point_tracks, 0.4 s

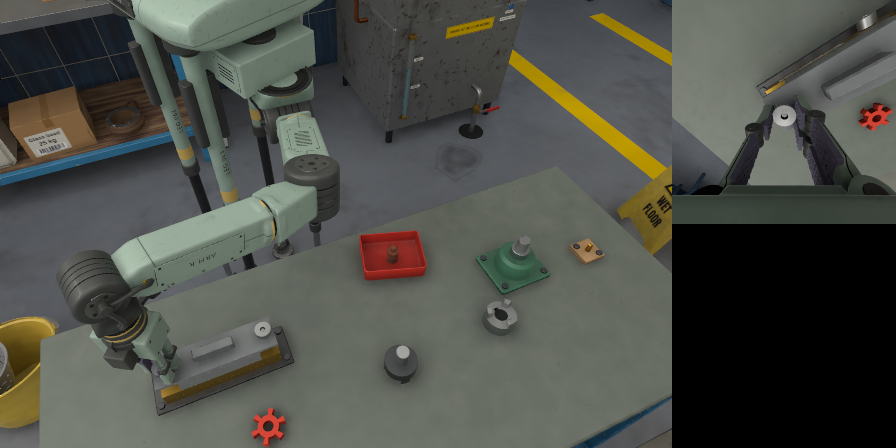R -291 234 748, 3 64 77, 99 10 -12, 25. Base. Camera 1670, -2 -64 -77
0: (130.9, 331.9, 0.656)
1: (145.0, 363.2, 0.750)
2: (171.1, 366.9, 0.745)
base: (0.000, 0.000, 0.000)

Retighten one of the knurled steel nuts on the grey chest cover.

0: (130.4, 331.2, 0.654)
1: (139.5, 361.8, 0.750)
2: (175.9, 367.3, 0.742)
